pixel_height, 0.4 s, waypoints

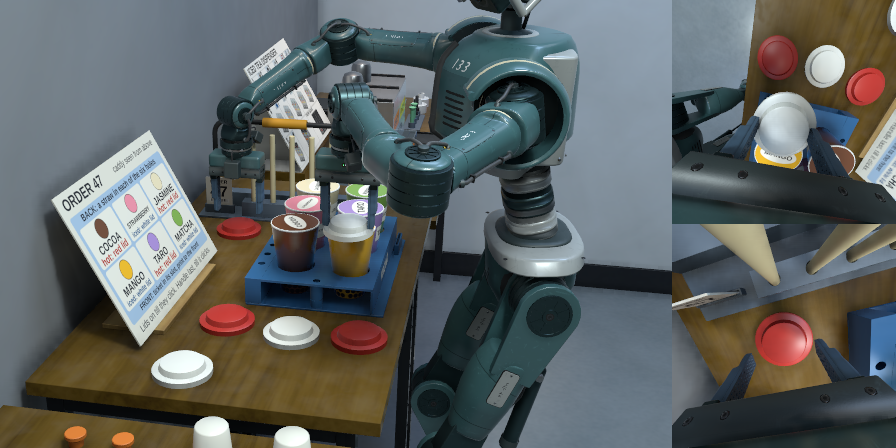R -202 709 1836, 0 100 1, 98 0 -19, 83. L 30 586 1458, 0 100 0, -98 0 18, 67. Base. Camera 769, 1 38 93, 100 -1 0

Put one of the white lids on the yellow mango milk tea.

R237205060 L349209185500500500499 B500500500
